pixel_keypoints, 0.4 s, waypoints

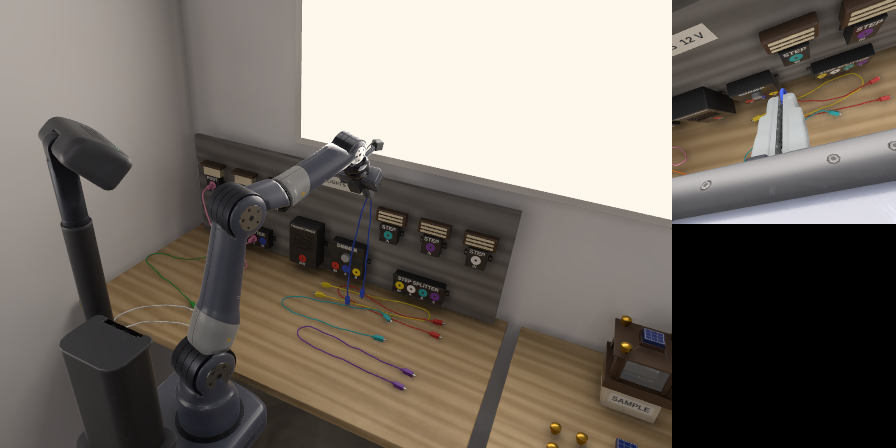R 91 -86 1415, 27 44 86, 87 27 -42, 3. Base. Camera 1037, 4 -87 -49

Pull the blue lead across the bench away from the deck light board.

R520409497529443496533445499 B500500500
